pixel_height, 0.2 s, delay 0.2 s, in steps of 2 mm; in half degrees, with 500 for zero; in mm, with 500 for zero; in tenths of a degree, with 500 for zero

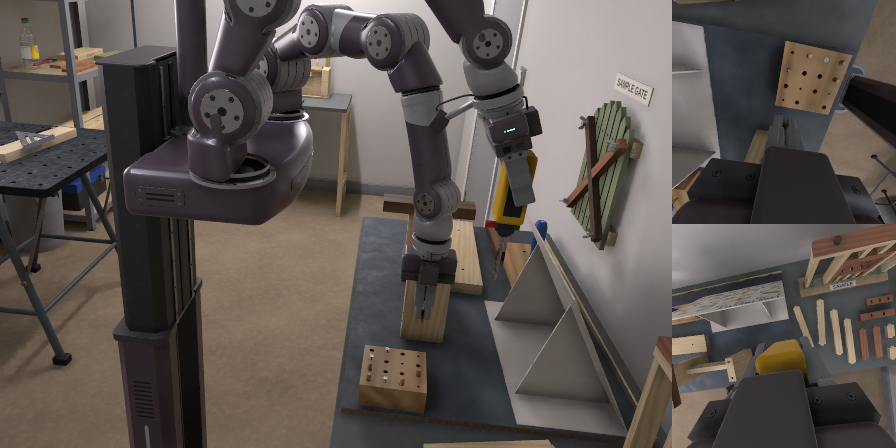R 289 282 796, 38 92 -3, -10 1 -100, 46. L 195 572 912, 1 100 -1, -99 1 13, 6. Base. Camera 1572, 2 41 91, 100 -6 0

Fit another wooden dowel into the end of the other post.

R519188645500500500490 L422253540501499501494
